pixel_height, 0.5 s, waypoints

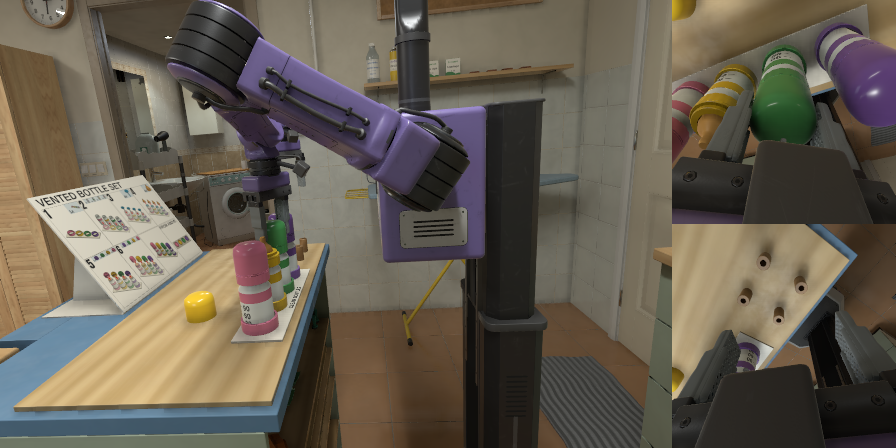R -152 132 1081, 0 100 0, 78 0 63, 94. L -152 194 798, 0 100 0, 58 0 82, 57. Base. Camera 344, -2 23 97, 100 8 0

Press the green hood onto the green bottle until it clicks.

R285184211500500500500 L271225161500500499490 B500500500
